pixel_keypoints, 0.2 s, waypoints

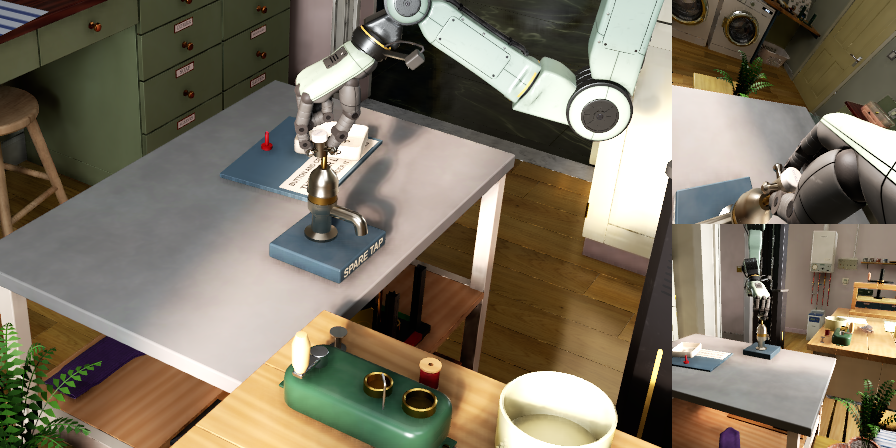R -17 -128 1793, -5 85 53, -97 9 -22, 2, tips 21 47 146, 20 82 150, 8 54 75, -13 51 67. Base. Camera 1029, 5 -85 -52

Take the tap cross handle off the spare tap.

R492271497493374497483374498t504539478i512441467m500500501r500500500 B500500500
